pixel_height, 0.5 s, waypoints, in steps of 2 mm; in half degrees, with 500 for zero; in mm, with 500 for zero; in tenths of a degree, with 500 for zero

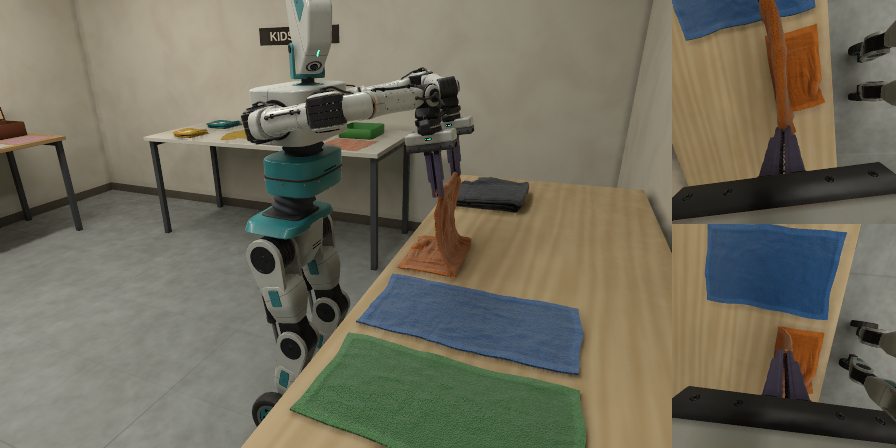R 268 395 1234, 16 98 -7, -89 18 42, 5. L 366 396 1440, 15 99 -7, -89 17 42, 4. Base. Camera 1436, -1 36 93, 100 3 0

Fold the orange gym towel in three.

R425201505501500501495 L444179505502500506496 B500500500
